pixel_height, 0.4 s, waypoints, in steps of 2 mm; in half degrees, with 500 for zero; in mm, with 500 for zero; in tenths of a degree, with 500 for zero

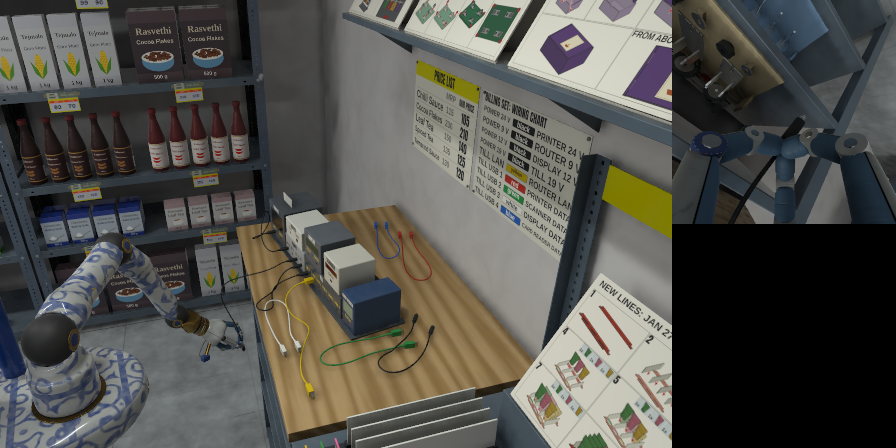R -339 1184 1408, 70 66 27, -51 20 83, 0, tips 0 -9 133, 5 3 132, -8 6 134. Base. Camera 1790, -1 46 89, 100 2 0

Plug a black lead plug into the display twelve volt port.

R236329337535534516499t500510492i489493490m514491488
